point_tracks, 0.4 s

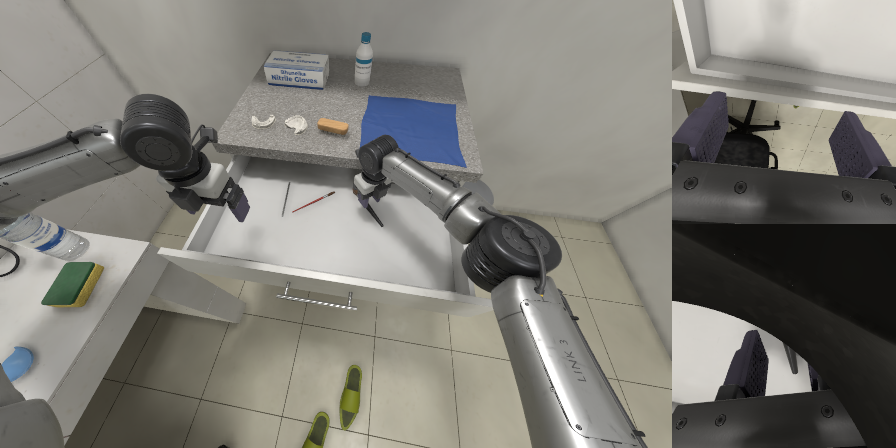R 102 -78 686, 0 51 86, 87 -42 25, 35. L -237 -33 449, 0 51 86, 98 15 -9, 94. Camera 604, 0 -51 -86
0: (374.2, 169.5, 0.582)
1: (360.7, 201.0, 0.679)
2: (375.7, 193.9, 0.692)
10: (181.7, 162.0, 0.346)
11: (243.9, 210.6, 0.444)
12: (190.7, 202.3, 0.454)

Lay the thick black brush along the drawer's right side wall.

0: (372.4, 177.4, 0.610)
1: (361.3, 205.7, 0.708)
2: (372.7, 200.5, 0.719)
10: (181.5, 162.1, 0.346)
11: (243.8, 210.7, 0.444)
12: (190.5, 202.3, 0.454)
